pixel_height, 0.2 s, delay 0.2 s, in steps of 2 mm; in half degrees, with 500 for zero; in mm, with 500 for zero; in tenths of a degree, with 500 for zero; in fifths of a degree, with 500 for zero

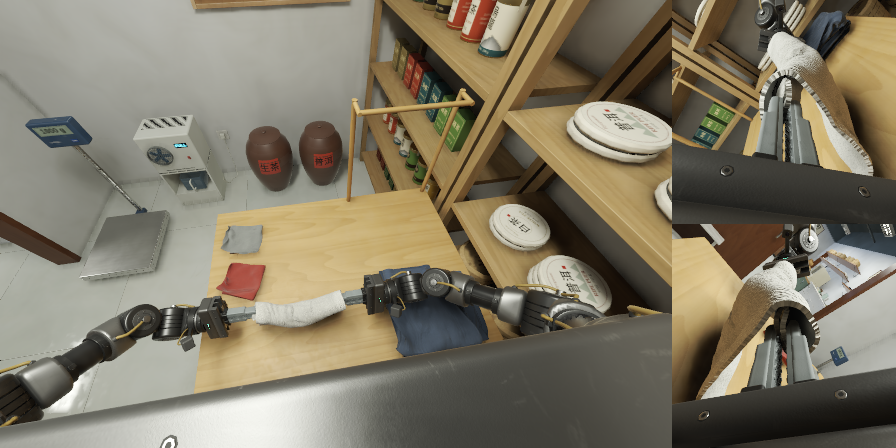R 11 678 228, -99 2 -15, -8 -92 39, 7. L -224 678 193, 99 2 15, 4 92 -40, 4. Base. Head -9 54. Camera 1623, 0 81 58, 100 0 0

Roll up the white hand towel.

R339295475464501495498 L251308475465499494498 B500500500 E499500
